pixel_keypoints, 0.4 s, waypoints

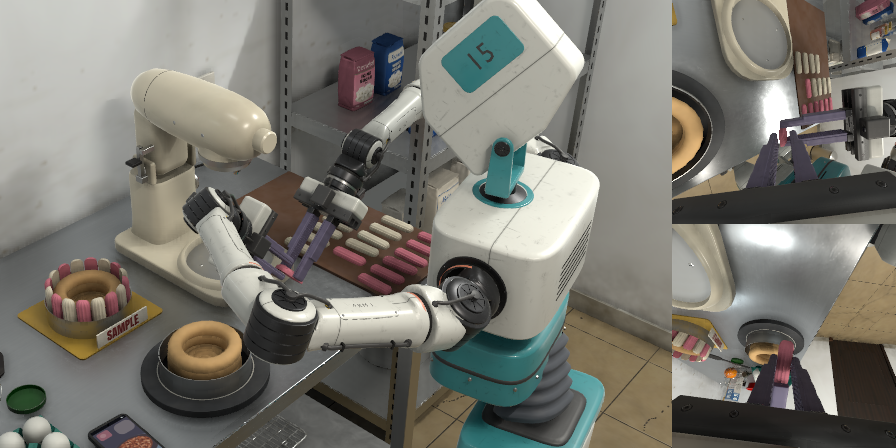R -78 84 1827, -49 86 -13, 77 36 -53, 24. L -98 75 1792, 40 37 84, 49 -86 14, 20. Camera 1204, 3 -84 -54

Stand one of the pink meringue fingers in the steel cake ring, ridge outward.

R488481499448559499464572500 L413525500449548500440571500
